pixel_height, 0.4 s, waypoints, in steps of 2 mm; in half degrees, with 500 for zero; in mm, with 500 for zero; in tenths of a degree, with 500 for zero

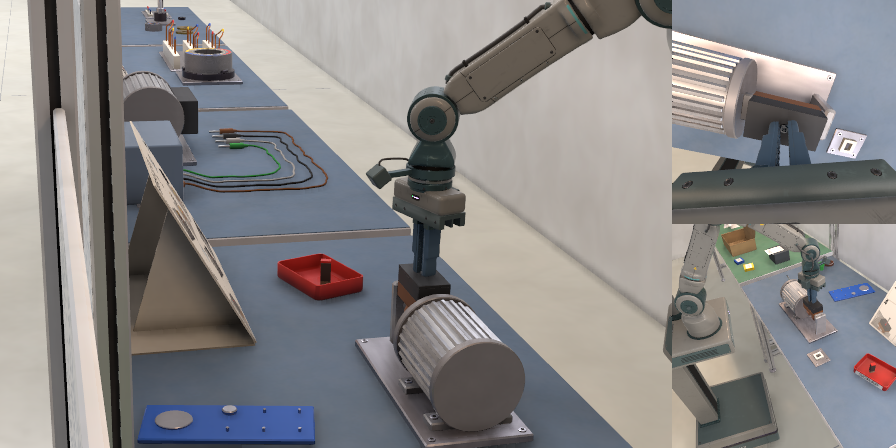R 145 558 1529, -1 100 0, -55 0 83, 9. Base. Camera 1570, 1 31 95, 100 -3 0

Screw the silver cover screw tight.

R424265506500501500510 B500500500
